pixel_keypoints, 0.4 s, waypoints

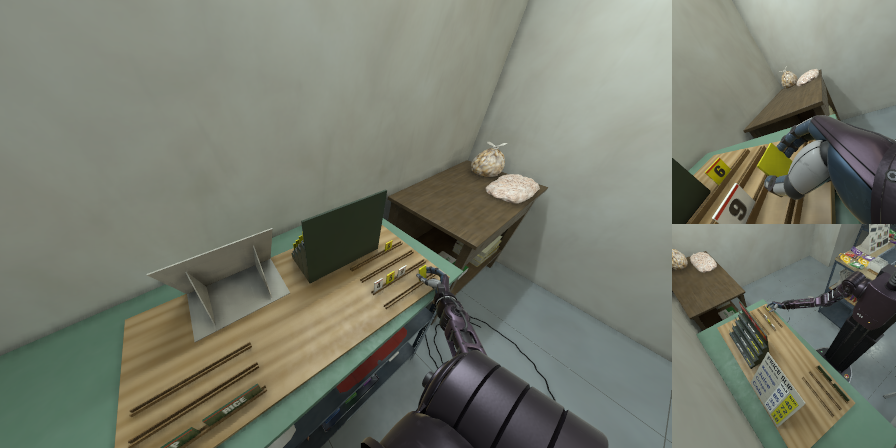R 309 173 786, -51 -25 82, 84 -35 42, 32, tips 13 16 105, 19 61 105, 5 61 105, -9 35 47, -18 35 43. Base. Camera 686, 0 -78 -63

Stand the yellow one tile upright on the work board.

R619600503582578507589571499t501512498i500495499m500495498r500500500l501499501 B500500500
